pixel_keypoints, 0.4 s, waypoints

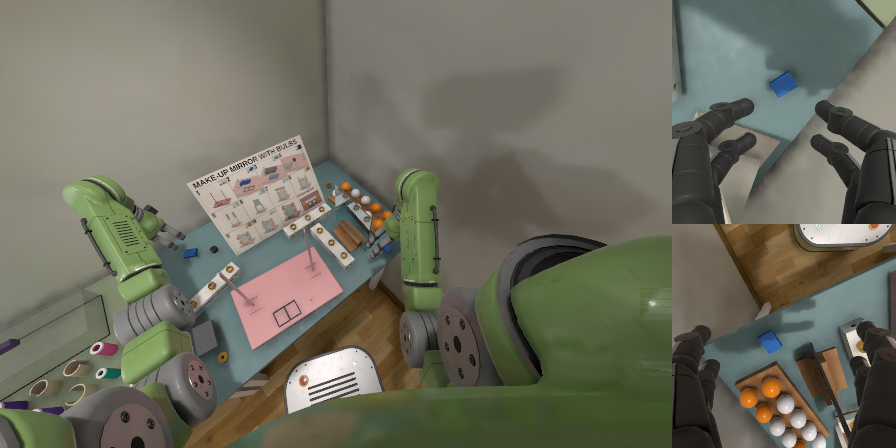R 181 65 707, 0 57 82, -96 22 -16, 126, tips 18 -74 147, 18 74 147, -18 74 147, -18 -74 147. L -540 45 718, -6 42 91, -93 -36 10, 54, tips 18 35 146, 18 -35 147, -18 -35 147, -18 35 147. Base. Camera 1547, 0 -57 -82

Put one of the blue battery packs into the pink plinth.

R559517593 L323517599335530583355540588t500500500i500500500m500500500r500500500 B500500500
